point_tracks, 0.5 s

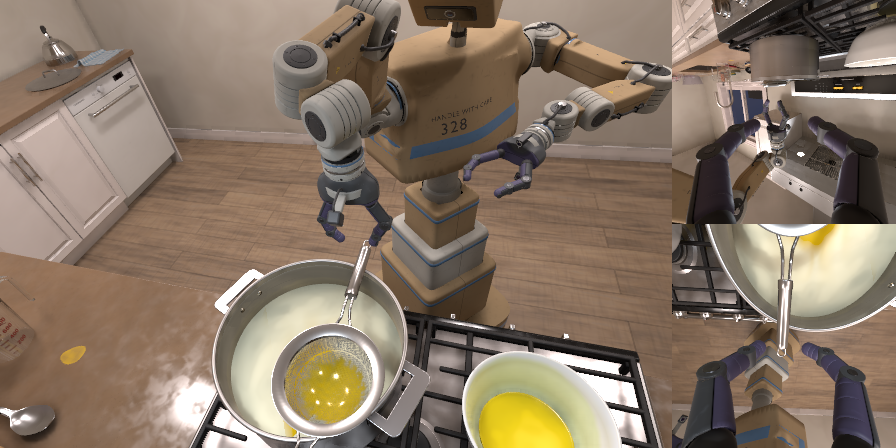R 34 22 638, 15 68 72, -95 -10 29, 42, tips 0 -29 146, 0 29 147. L 291 -80 735, -77 59 -26, 60 49 -63, 56, tips 0 36 146, 0 -36 146. Camera 1631, -13 -71 -69
0: (346.3, 182.9, 0.552)
1: (373.0, 238.1, 0.629)
2: (338.0, 234.2, 0.647)
3: (0.000, -0.029, 0.146)
4: (0.000, 0.029, 0.147)
10: (522.1, 149.5, 0.766)
11: (500.2, 190.8, 0.711)
12: (467.5, 174.4, 0.759)
13: (0.000, 0.036, 0.146)
14: (0.000, -0.036, 0.146)

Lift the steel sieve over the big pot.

0: (348.1, 195.1, 0.565)
1: (374.0, 247.8, 0.643)
2: (339.6, 243.6, 0.661)
3: (0.000, -0.030, 0.146)
4: (0.000, 0.029, 0.146)
10: (522.0, 149.5, 0.766)
11: (500.1, 190.8, 0.711)
12: (467.3, 174.4, 0.759)
